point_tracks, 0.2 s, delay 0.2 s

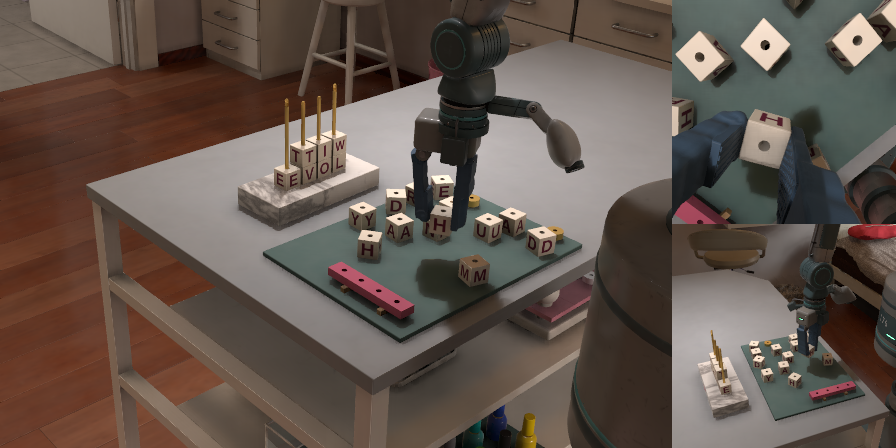R 162 -8 1299, -3 88 48, 94 19 -29, 29. Base. Camera 679, 2 -88 -47
0: (459.9, 137.0, 1.242)
1: (434.7, 213.8, 1.306)
2: (469.5, 220.4, 1.292)
base: (0.000, 0.000, 0.000)

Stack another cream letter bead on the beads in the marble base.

0: (425.9, 75.0, 1.238)
1: (404.1, 154.8, 1.304)
2: (435.0, 161.4, 1.287)
